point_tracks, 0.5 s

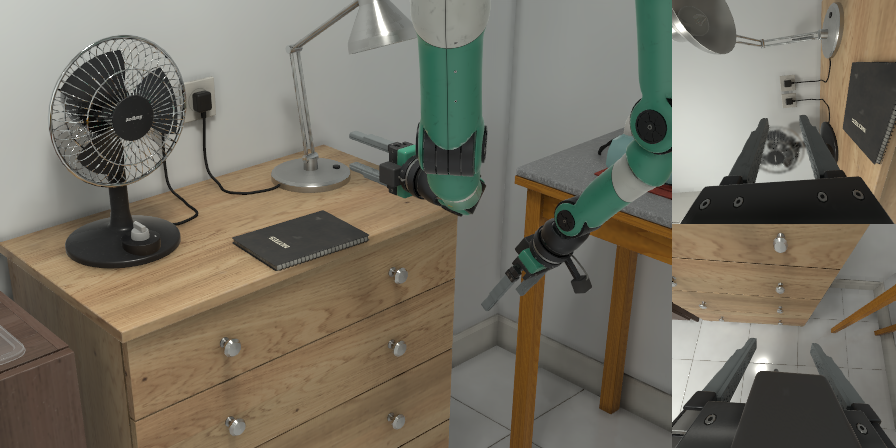R 302 128 1834, -36 58 73, 77 -25 59, 80. L 37 -124 1773, -65 -30 70, 1 91 41, 45. Camera 1613, -1 -91 -41
0: (539.3, 257.3, 1.747)
1: (485.7, 303.3, 1.805)
2: (523.7, 286.8, 1.863)
10: (405.1, 169.4, 1.689)
11: (356.5, 168.5, 1.786)
12: (356.4, 132.8, 1.760)

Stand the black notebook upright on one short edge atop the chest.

0: (537.2, 285.4, 1.768)
1: (484.3, 330.0, 1.826)
2: (521.9, 312.9, 1.885)
10: (404.6, 199.9, 1.711)
11: (356.7, 197.5, 1.808)
12: (356.5, 162.6, 1.782)
